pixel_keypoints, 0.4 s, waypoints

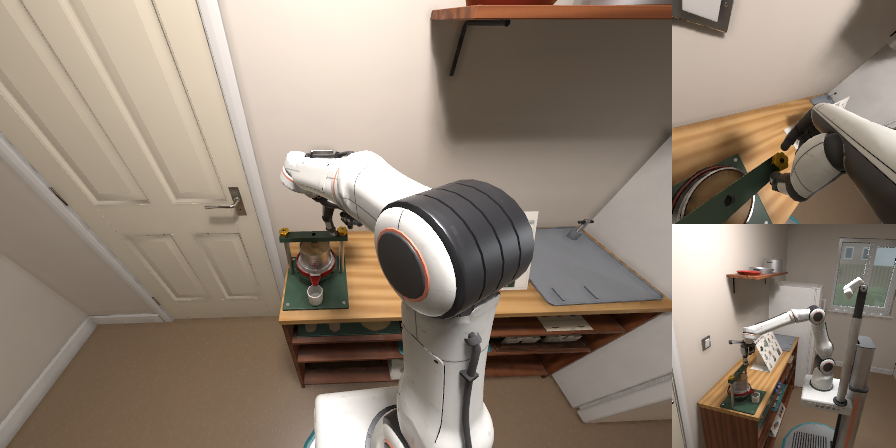R 21 13 787, 1 76 65, 84 -36 40, 27, tips 19 33 176, 21 101 178, 9 62 100, -14 59 87, -31 57 80. Base. Camera 774, 0 -76 -65

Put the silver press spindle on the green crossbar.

R505458494500505497510500492t502500500i500498500m500500505r500497506l500498505 B500500500
